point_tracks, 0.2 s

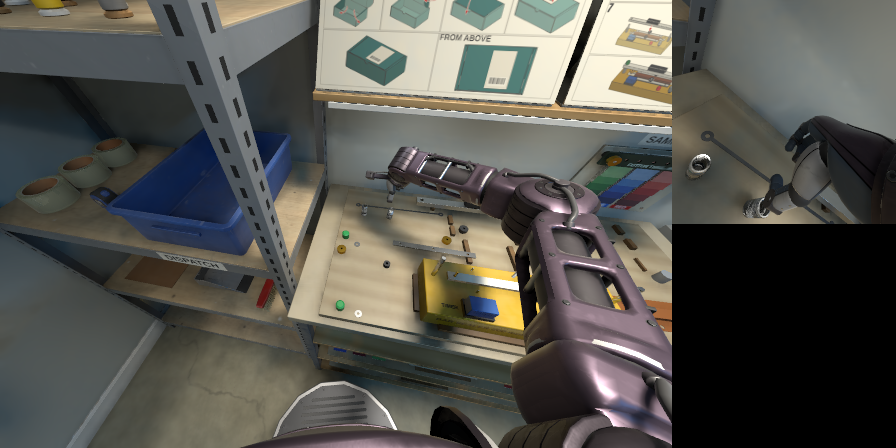R 168 -92 705, 1 66 75, 21 -74 64, 22, tips 14 15 91, 14 61 91, 5 37 62, -8 34 56, -18 33 50. Base. Camera 549, 0 -66 -75
0: (395.9, 160.7, 0.615)
1: (388.0, 198.1, 0.692)
2: (388.7, 189.5, 0.719)
3: (0.014, 0.015, 0.091)
4: (0.014, 0.061, 0.091)
5: (0.005, 0.037, 0.062)
6: (-0.008, 0.034, 0.056)
7: (-0.018, 0.033, 0.050)
base: (0.000, 0.000, 0.000)

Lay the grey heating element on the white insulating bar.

0: (408.5, 164.5, 0.619)
1: (399.4, 200.2, 0.699)
2: (399.2, 193.8, 0.719)
3: (0.015, 0.024, 0.090)
4: (0.014, 0.056, 0.091)
5: (0.005, 0.036, 0.062)
